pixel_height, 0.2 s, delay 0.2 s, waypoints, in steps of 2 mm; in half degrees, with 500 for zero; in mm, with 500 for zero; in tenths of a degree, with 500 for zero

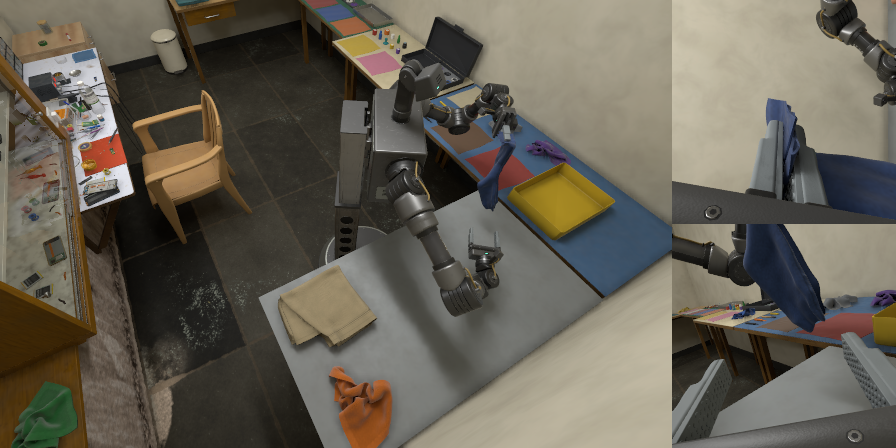R 616 1114 721, 19 -9 98, 98 0 -19, 88. L 630 798 921, -18 0 -98, 4 100 -1, 4. Base. Camera 2038, 1 83 56, 100 -1 0

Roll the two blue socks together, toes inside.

R483232462500500499500 L503144608501500502499 B500500501
